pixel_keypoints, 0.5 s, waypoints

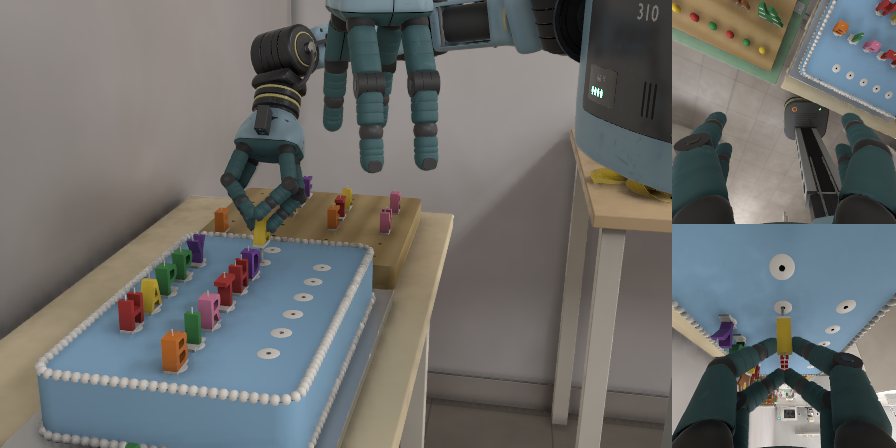R -94 -9 1021, -13 95 -29, 98 7 -19, 7, tips 18 -11 129, 19 12 130, -19 5 127, -19 -4 127. L 29 -68 619, -1 95 31, -20 -31 93, 112, tips 19 66 131, 19 -66 131, -19 -66 131, -19 66 131. Base. Camera 1314, 1 -95 -31

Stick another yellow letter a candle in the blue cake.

R437359503414493502431495504t501523487i500462473m500471479r500529479 L542121501 B500500500
